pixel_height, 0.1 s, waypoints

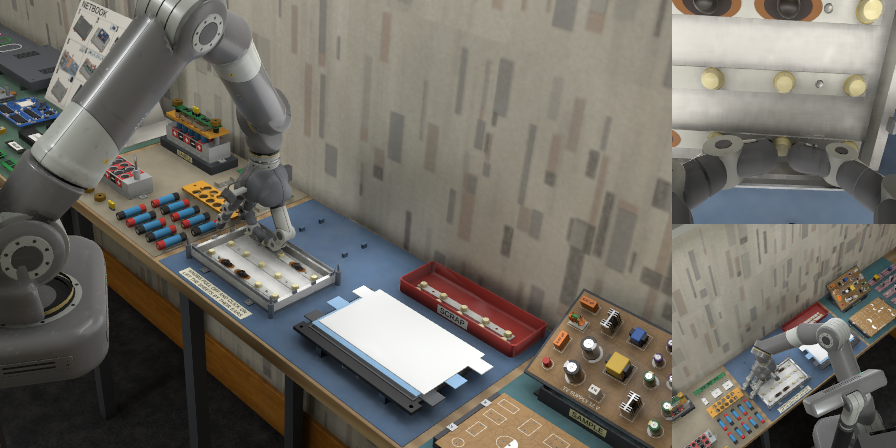R -114 874 1430, 0 100 1, -68 -1 74, 6, tips 0 -17 158, 30 111 168, 0 13 160, -30 112 168. Base. Camera 899, 2 50 86, 100 -3 0

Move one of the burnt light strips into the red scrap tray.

R264232043500500500494t500508495i500488507m500488493r500489507 B500500500
